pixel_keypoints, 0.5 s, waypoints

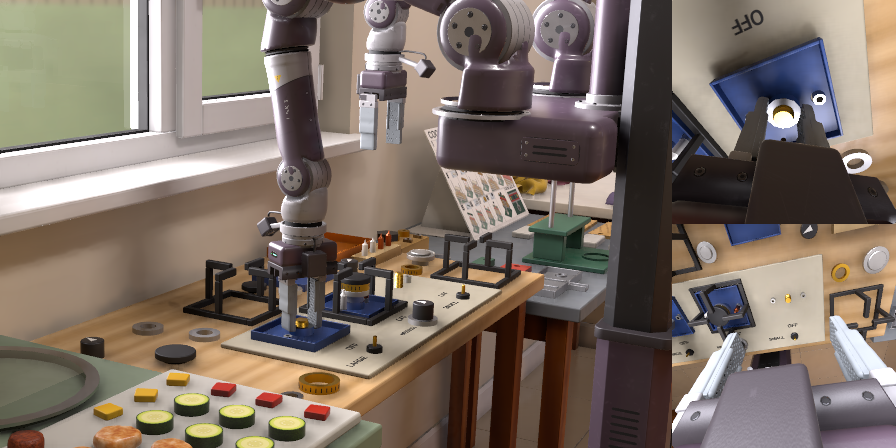R 81 -150 1899, -3 98 20, 47 -17 87, 94. L -52 147 1629, -2 98 20, -86 8 -50, 34. Base. Camera 514, 3 -98 -21

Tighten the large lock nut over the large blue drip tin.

R547272500530378500558369500 L466527500451639512478643488
